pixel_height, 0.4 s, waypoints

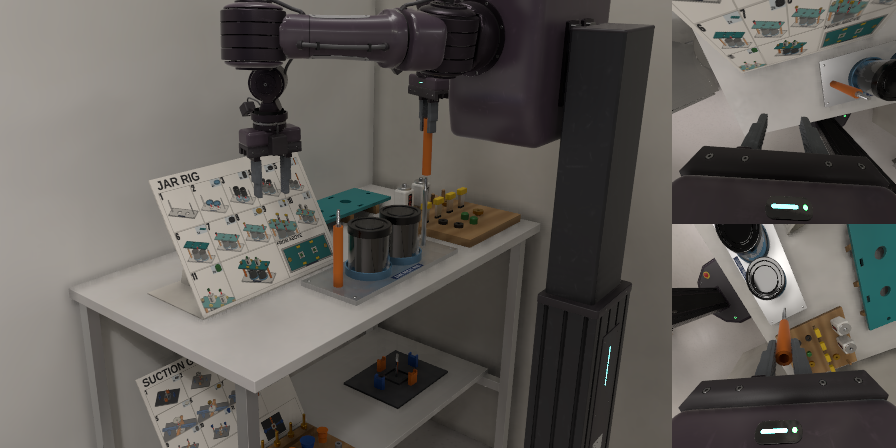R 219 361 1732, 1 100 0, -47 1 88, 20. L -125 410 1376, 0 100 0, 87 0 49, 46. Base. Camera 653, 0 33 94, 100 0 0

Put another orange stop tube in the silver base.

R425177164501500501487 B500500500
